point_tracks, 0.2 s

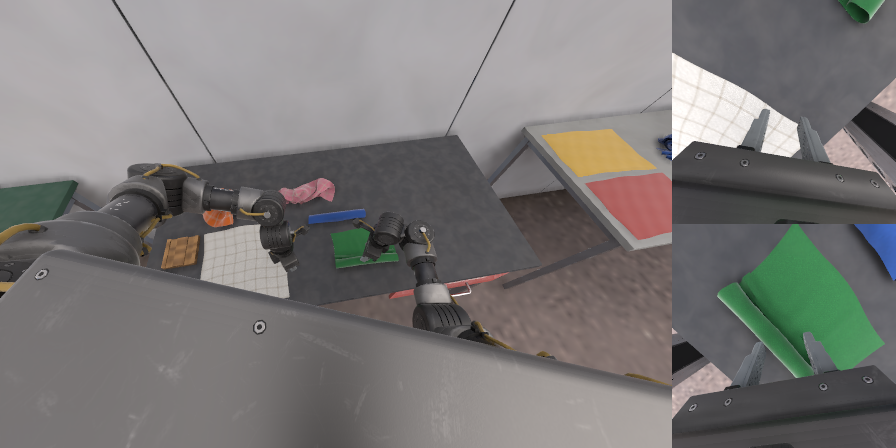R 111 101 823, -19 42 89, 35 -81 46, 53. L -160 133 779, 0 50 87, 50 75 -43, 40. Base. Head 12 60. Camera 1622, 0 -50 -87
0: (377.0, 238.7, 0.716)
1: (362.3, 259.4, 0.806)
2: (368.1, 242.0, 0.840)
10: (282.1, 247.3, 0.675)
11: (292.6, 268.5, 0.766)
12: (285.5, 254.3, 0.791)
base: (0.000, 0.000, 0.000)
head: (0.210, 1.048)

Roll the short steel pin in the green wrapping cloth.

0: (378.8, 243.8, 0.710)
1: (360.9, 261.0, 0.804)
2: (369.8, 243.4, 0.836)
10: (282.2, 247.4, 0.674)
11: (292.7, 268.6, 0.765)
12: (285.6, 254.4, 0.791)
